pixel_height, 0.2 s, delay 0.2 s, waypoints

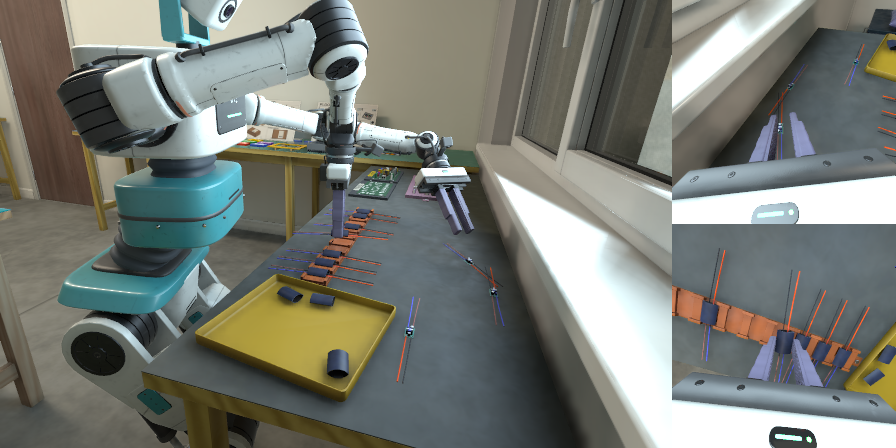R 16 316 835, 1 100 0, -9 0 -100, 30. L 312 296 816, 23 64 -73, -95 -1 -31, 23. Base. Camera 378, 1 34 94, 100 -3 0

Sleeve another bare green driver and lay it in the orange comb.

R335235040500521501497 L465241045501499499500 B500500500
